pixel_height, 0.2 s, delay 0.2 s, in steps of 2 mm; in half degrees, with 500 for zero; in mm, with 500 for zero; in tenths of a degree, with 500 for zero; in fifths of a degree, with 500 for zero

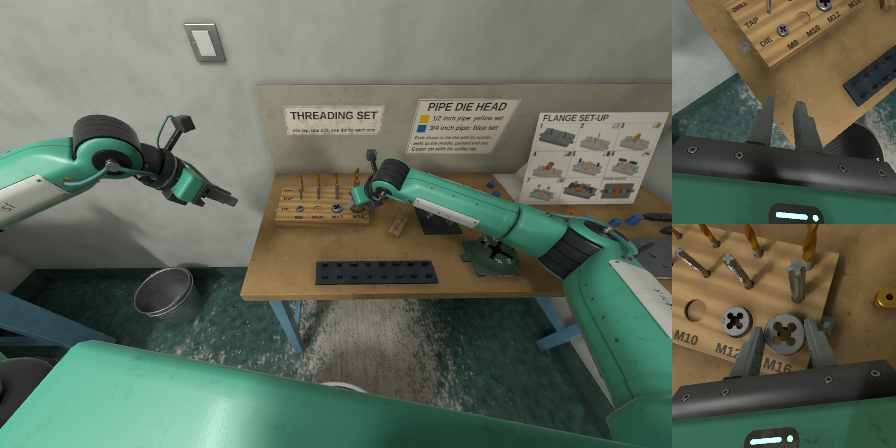R 73 478 540, -26 80 53, 90 0 43, 44. L -248 336 392, 41 81 41, 71 -1 -70, 22. Base. Head 9 47. Camera 1412, 0 73 68, 100 0 0

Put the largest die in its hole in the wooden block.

R357202463500500500490 L227197538 B500500500
